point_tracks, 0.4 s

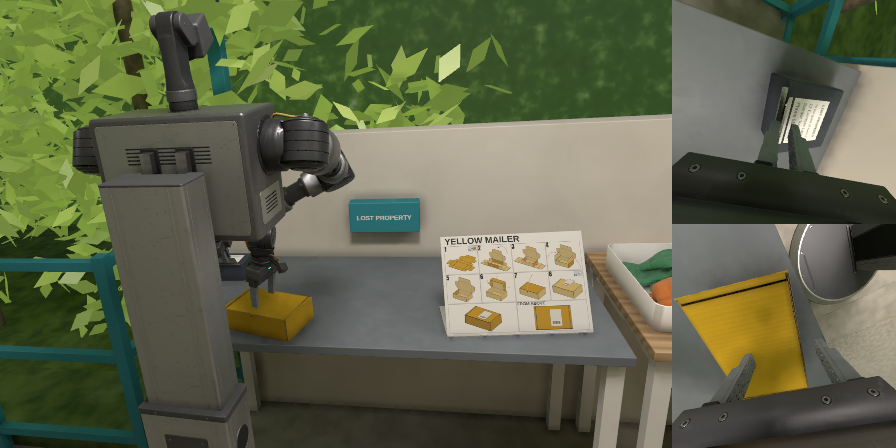R -225 224 1593, -4 91 41, -44 36 -83, 80. L -425 133 1998, 14 70 70, 12 -71 69, 13. Base. Camera 1624, -8 -94 -33
0: (261.5, 261.1, 1.543)
1: (271.2, 287.8, 1.634)
2: (253.2, 303.1, 1.551)
10: (216.2, 236.0, 1.914)
11: (226.7, 253.9, 2.009)
12: (224.4, 260.4, 1.986)
base: (0.000, 0.000, 0.000)

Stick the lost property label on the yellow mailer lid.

10: (216.6, 236.8, 1.915)
11: (226.5, 255.8, 2.006)
12: (225.1, 259.7, 1.992)
